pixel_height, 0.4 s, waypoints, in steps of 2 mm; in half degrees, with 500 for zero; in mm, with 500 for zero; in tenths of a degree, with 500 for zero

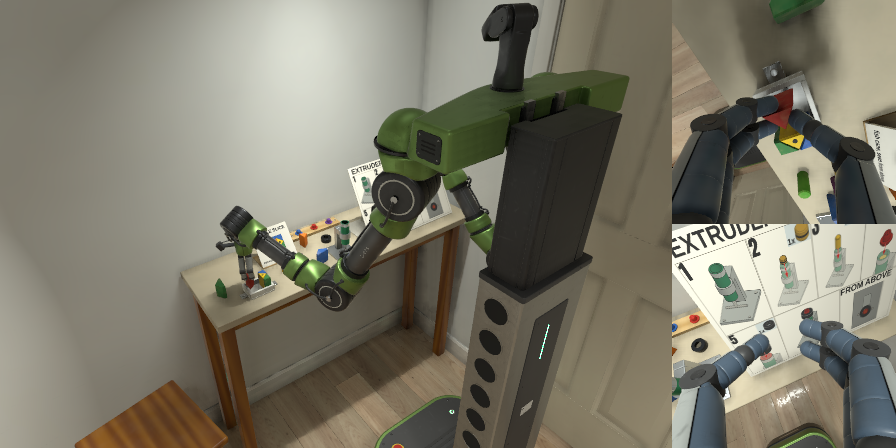R 203 725 1467, -19 64 74, 97 0 25, 28, tips 0 -23 145, 12 22 147, -12 22 147. L -307 894 1197, 0 100 -4, -10 4 99, 8, tips 0 12 145, 12 -14 147, -12 -12 146. Base. Camera 1791, -2 51 86, 100 3 0

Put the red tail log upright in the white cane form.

R400183533500500500501t500500500i500500500m500500500 L248278438500500501492t500496498i500503499m500504499 B500500500
